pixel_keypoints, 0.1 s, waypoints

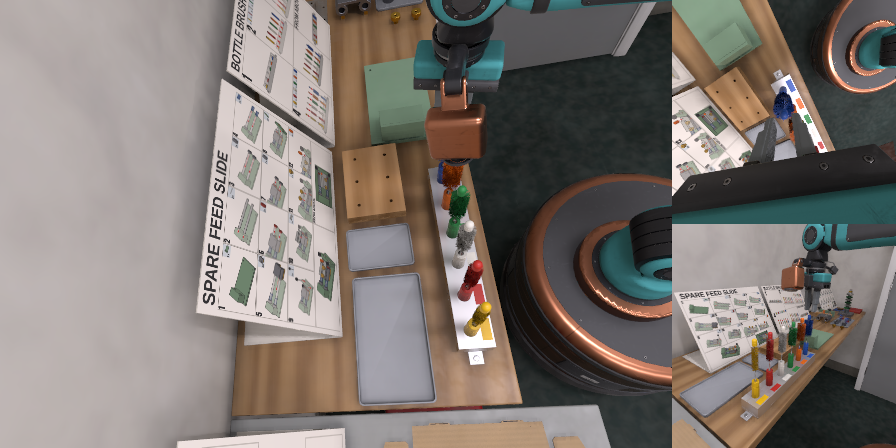R 181 -173 610, 18 43 89, 96 13 -26, 23. Camera 731, -18 -43 -89

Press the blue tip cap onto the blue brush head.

R621246507599337506628339506
